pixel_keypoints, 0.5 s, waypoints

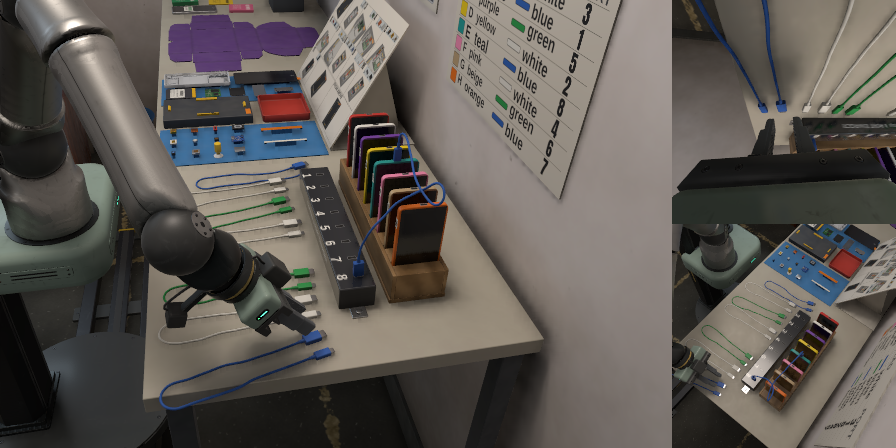R -49 126 799, 55 48 68, -41 -55 73, 25. Base. Camera 621, 4 -81 -59

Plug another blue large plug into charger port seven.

R415609531476674531463642529 B500500500
